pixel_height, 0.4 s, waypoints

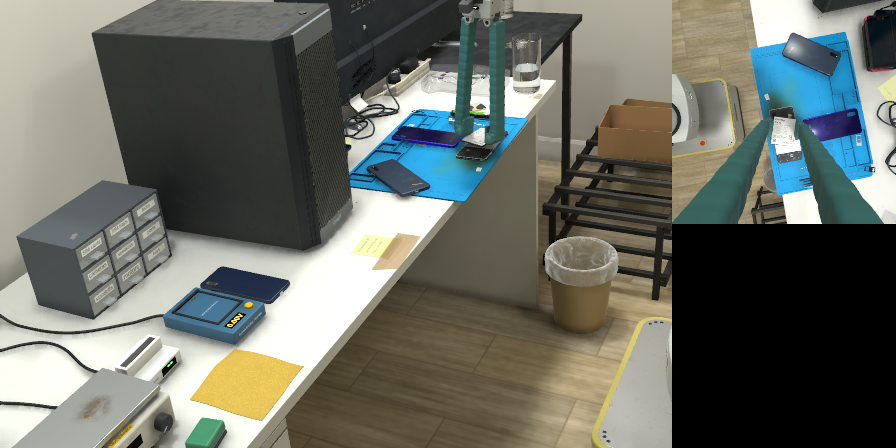R 237 868 1953, -8 99 -8, -70 0 71, 57. Camera 922, -5 48 87, 99 11 0

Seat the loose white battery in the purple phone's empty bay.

R483126045502469499493
